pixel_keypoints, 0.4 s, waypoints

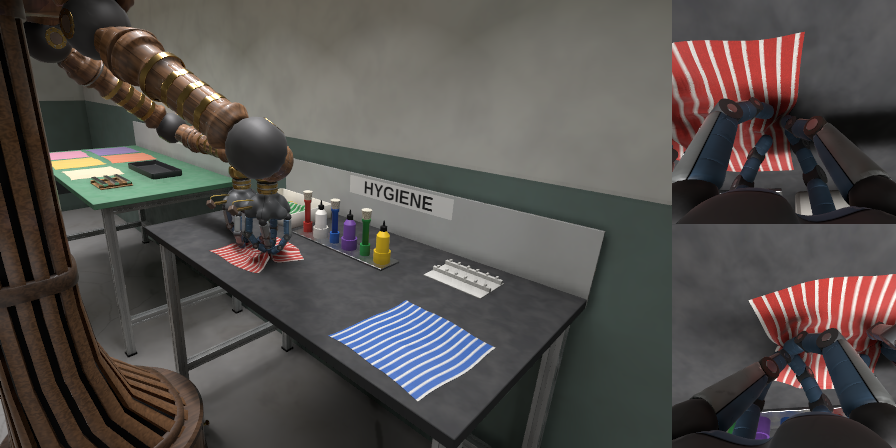R -201 78 1230, -3 94 33, 11 -33 94, 0, tips 0 8 175, 14 -1 169, 0 21 173, -13 3 175. L -305 52 1372, -2 94 34, -100 -4 6, 28, tips 0 8 179, 34 0 179, 0 -40 179, -14 1 180. Base. Camera 529, 2 -94 -33

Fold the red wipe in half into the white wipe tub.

R432480500t500523482i482501487m500471480r535497473 L407473500400523500417524499t500502499i501500500m500499500r511500501 B500500500
